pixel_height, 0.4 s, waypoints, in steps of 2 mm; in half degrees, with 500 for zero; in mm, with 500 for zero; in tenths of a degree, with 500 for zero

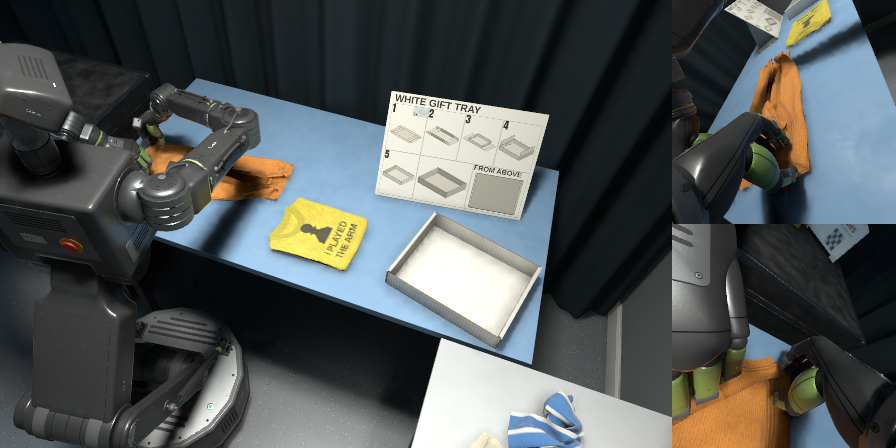R -549 1056 1173, 3 100 -2, -85 4 52, 33, tips 15 23 124, 21 72 125, 4 71 125, -13 72 121, -28 73 109. L -575 1056 1035, 7 100 1, -98 7 -17, 34, tips 15 -22 124, 21 -72 125, 4 -72 125, -12 -72 122, -28 -74 109. Base. Camera 1892, 1 78 63, 100 -1 0

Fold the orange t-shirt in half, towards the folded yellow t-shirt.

R156146410499500499500t500500500i500500499m500500500r500500500l500500500 L138179409500502498501t500500500i500500500m500500500r500500500l500500500 B500500500
